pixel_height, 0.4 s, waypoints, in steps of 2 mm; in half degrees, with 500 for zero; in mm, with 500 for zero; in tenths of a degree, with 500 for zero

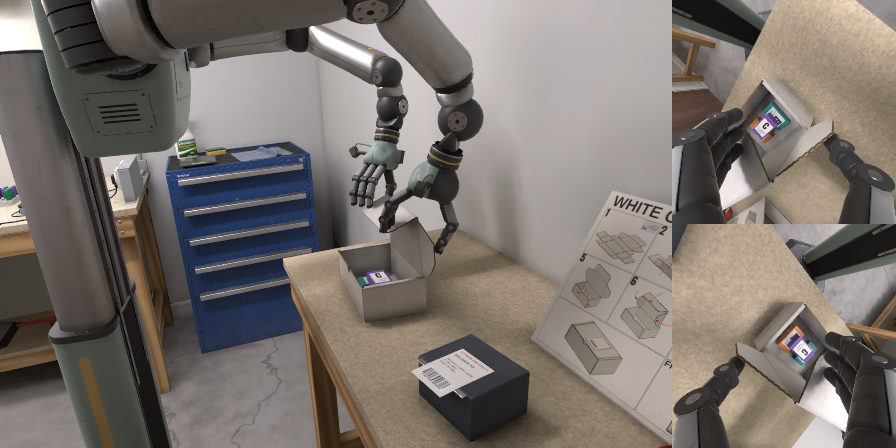R 128 320 839, -34 93 13, -84 -36 41, 92, tips 0 -55 145, 23 54 147, 0 54 147, -23 54 147. L 71 322 1077, -24 93 -26, 58 36 74, 91, tips 0 55 145, 23 -54 147, 0 -54 146, -23 -55 146. Base. Camera 1367, -2 33 95, 100 7 0

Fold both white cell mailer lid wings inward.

R412241513495532490499t500499500i500500500m500500500r500499500 L377210512508468493501t500501500i500500500m500500500r500502500 B500501500
